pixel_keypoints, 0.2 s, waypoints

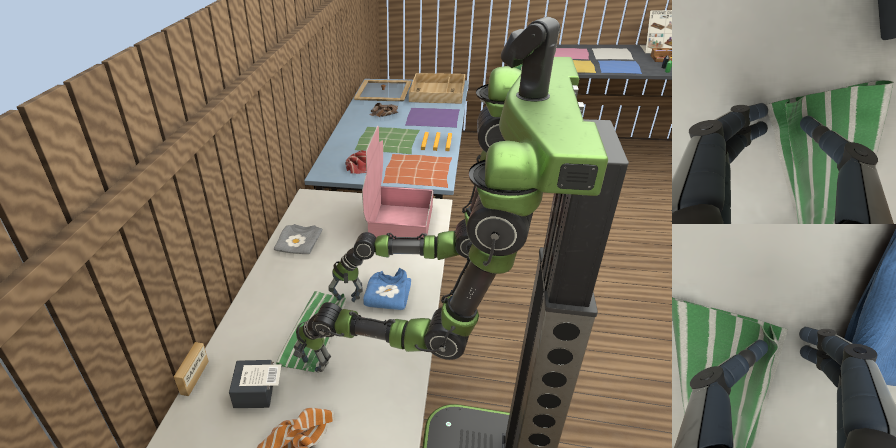R 37 259 1879, 4 82 57, 100 -4 0, 35, tips 0 -27 145, 12 25 147, -12 25 147. L -73 432 1640, 3 82 58, -84 -29 46, 35, tips 0 27 145, 12 -26 146, -12 -25 147. Base. Camera 1299, -7 -82 -56

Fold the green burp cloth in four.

R509568499502607499520606499t500496500i500505500m500505500 L475664499469698501486710498t500504500i500496500m500495500 B500500500
